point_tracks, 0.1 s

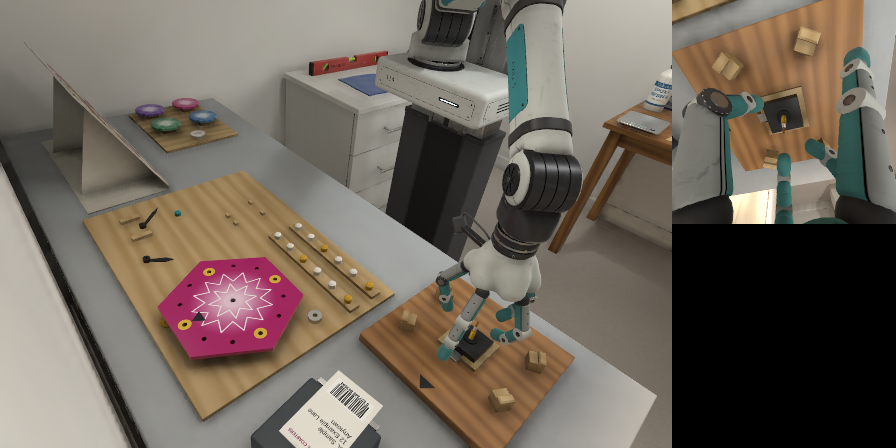R 229 149 643, -8 80 60, 88 34 -33, 64, tips 0 -51 145, 98 -32 141, 20 28 139, -20 28 139, -98 -32 141. Base. Camera 1378, 8 -79 -60
0: (504.3, 260.9, 0.571)
1: (453.4, 306.1, 0.657)
2: (506.1, 328.1, 0.629)
3: (0.000, -0.051, 0.145)
4: (0.098, -0.032, 0.141)
5: (0.020, 0.028, 0.139)
6: (-0.020, 0.028, 0.139)
7: (-0.098, -0.032, 0.141)
base: (0.000, 0.000, 0.000)

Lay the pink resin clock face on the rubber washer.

0: (502.8, 248.9, 0.566)
1: (445.9, 293.4, 0.658)
2: (515.8, 326.0, 0.610)
3: (0.000, -0.075, 0.143)
4: (0.084, -0.027, 0.149)
5: (0.029, 0.040, 0.143)
6: (-0.023, 0.032, 0.142)
7: (-0.084, -0.027, 0.149)
